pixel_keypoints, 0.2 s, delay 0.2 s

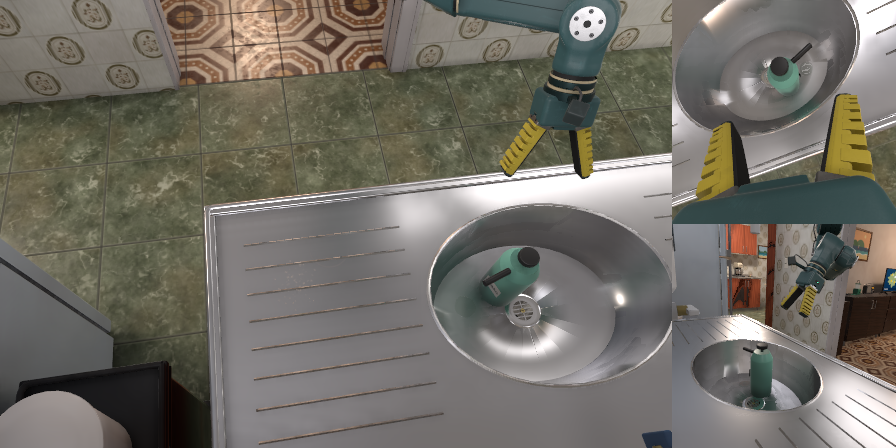R 333 -80 785, -4 84 55, -100 -2 -3, 92. Base. Camera 787, 4 -45 -89

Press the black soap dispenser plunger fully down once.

done
